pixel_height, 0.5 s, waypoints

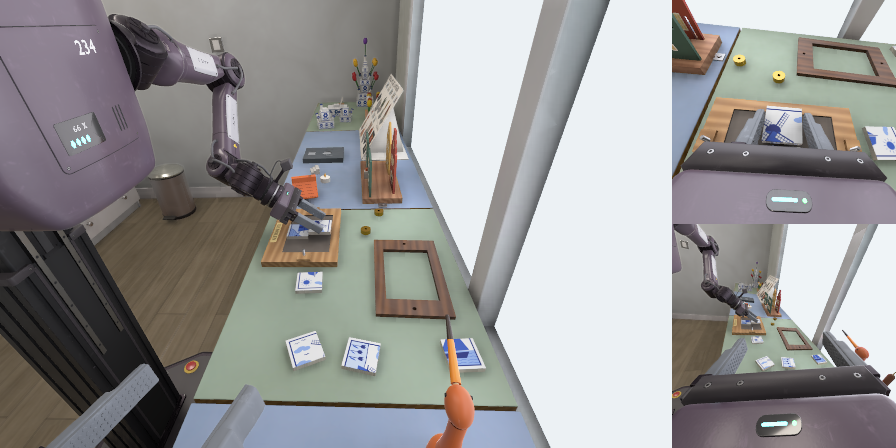R -123 233 128, 37 7 93, 90 -29 -34, 110. L -62 432 684, 81 58 -4, -5 0 -100, 56. Base. Camera 482, -2 54 84, 100 4 0

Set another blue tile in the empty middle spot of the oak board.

R185394249500500500500 L317223040500500500492 B500500500
